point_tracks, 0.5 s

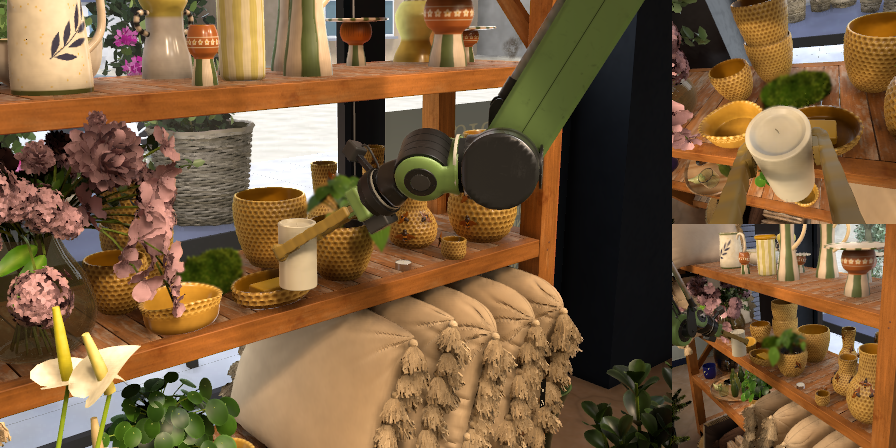R -59 32 1222, -70 44 57, 53 -21 82, 57. Camera 450, -1 -97 -25
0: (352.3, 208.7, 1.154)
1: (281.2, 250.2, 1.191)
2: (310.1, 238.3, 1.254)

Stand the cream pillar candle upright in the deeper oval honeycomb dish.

0: (315.3, 203.7, 1.183)
1: (245.7, 247.0, 1.206)
2: (267.7, 235.6, 1.269)
